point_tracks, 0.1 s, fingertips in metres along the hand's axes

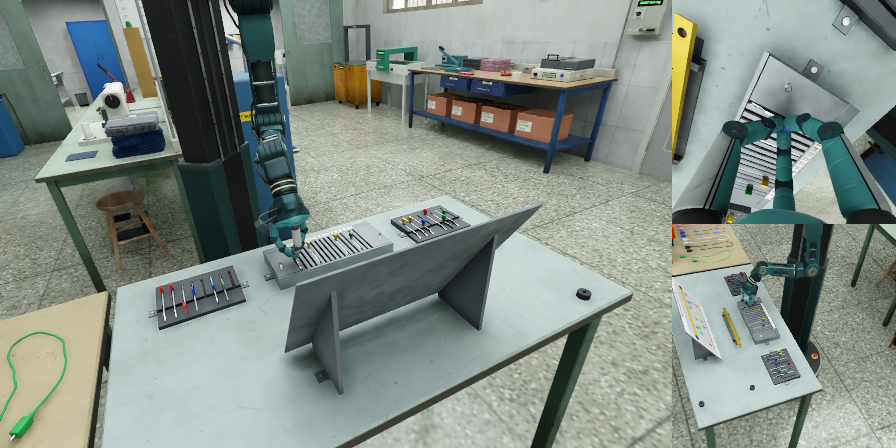R -108 69 919, 5 87 49, -43 -43 79, 3, tips 0 -9 151, 8 5 152, -9 5 152. Base. Camera 1375, -6 -88 -48
0: (287.2, 208.3, 0.860)
1: (294.0, 252.7, 0.910)
2: (290.9, 248.3, 0.928)
3 thumb: (0.000, -0.009, 0.151)
4 index: (0.008, 0.005, 0.152)
5 middle: (-0.009, 0.005, 0.152)
base: (0.000, 0.000, 0.000)

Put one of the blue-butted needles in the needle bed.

0: (287.3, 210.1, 0.863)
1: (293.9, 254.0, 0.914)
2: (291.2, 250.2, 0.930)
3 thumb: (0.000, -0.004, 0.149)
4 index: (-0.002, 0.003, 0.147)
5 middle: (0.001, 0.002, 0.147)
